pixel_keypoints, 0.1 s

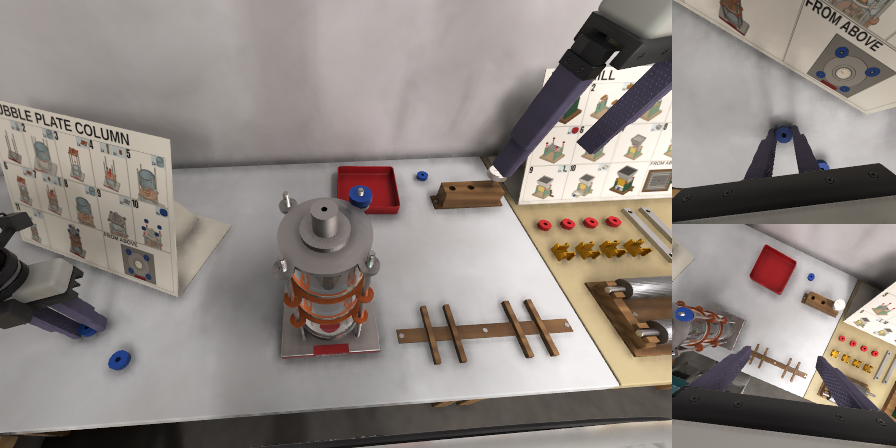R 255 -86 333, -5 52 85, 94 -26 21, 120. L -444 183 503, 0 63 78, 95 -25 20, 28. Base. Head -4 51. Camera 522, 0 -63 -78

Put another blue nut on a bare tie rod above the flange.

R815228501 L189602475259643477236653482 B500500500
